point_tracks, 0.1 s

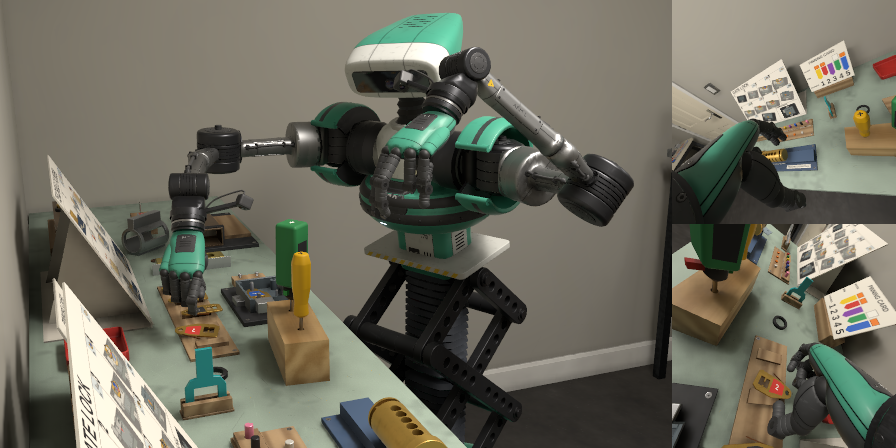R -246 150 1462, 3 94 34, 0 34 -94, 30, tips 16 16 107, 16 77 108, 6 44 74, -10 40 66, -21 39 59. L 97 -30 1193, -4 97 22, 70 -13 70, 82, tips 15 2 124, 24 -95 125, 6 -95 125, -10 -40 66, -22 -39 60. Base. Camera 577, -1 -97 -26
0: (190.8, 244.8, 1.421)
1: (198.8, 301.5, 1.485)
2: (194.5, 313.8, 1.439)
3: (0.016, 0.016, 0.107)
4: (0.016, 0.077, 0.108)
5: (0.006, 0.044, 0.074)
6: (-0.010, 0.040, 0.066)
7: (-0.021, 0.039, 0.059)
10: (406.9, 119.7, 1.166)
11: (424.2, 198.7, 1.228)
12: (378.7, 206.8, 1.157)
13: (0.015, 0.002, 0.124)
14: (0.024, -0.095, 0.125)
15: (0.006, -0.095, 0.125)
16: (-0.010, -0.040, 0.066)
17: (-0.022, -0.039, 0.060)
base: (0.000, 0.000, 0.000)

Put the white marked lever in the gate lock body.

0: (191.8, 254.6, 1.418)
1: (199.8, 310.8, 1.483)
2: (195.2, 323.6, 1.436)
3: (0.016, 0.015, 0.106)
6: (-0.010, 0.040, 0.065)
7: (-0.021, 0.039, 0.060)
10: (406.6, 119.4, 1.167)
11: (423.9, 198.4, 1.229)
12: (378.3, 206.4, 1.158)
15: (0.006, -0.096, 0.125)
16: (-0.010, -0.040, 0.065)
17: (-0.021, -0.039, 0.059)
